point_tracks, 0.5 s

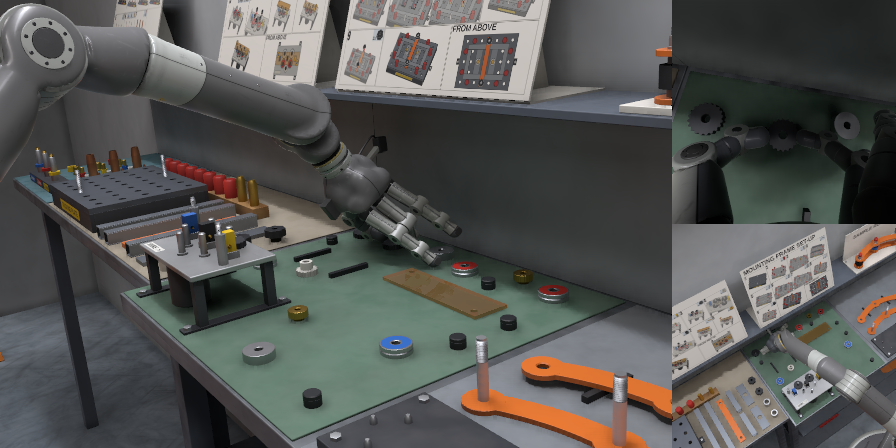R 100 27 1246, 56 67 48, 59 8 -80, 32, tips 0 -30 158, 30 117 163, 0 25 160, -30 115 164. Base. Camera 388, -9 -96 -27
0: (355.5, 189.7, 1.188)
1: (384.6, 237.7, 1.267)
2: (405.1, 240.6, 1.225)
3: (0.000, -0.030, 0.158)
4: (0.030, 0.117, 0.163)
5: (0.000, 0.025, 0.160)
6: (-0.030, 0.115, 0.164)
base: (0.000, 0.000, 0.000)

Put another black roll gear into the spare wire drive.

0: (326.1, 185.3, 1.139)
1: (353.9, 235.1, 1.221)
2: (371.4, 236.3, 1.196)
3: (0.000, -0.022, 0.155)
4: (0.030, 0.104, 0.172)
5: (0.000, 0.013, 0.155)
6: (-0.030, 0.101, 0.174)
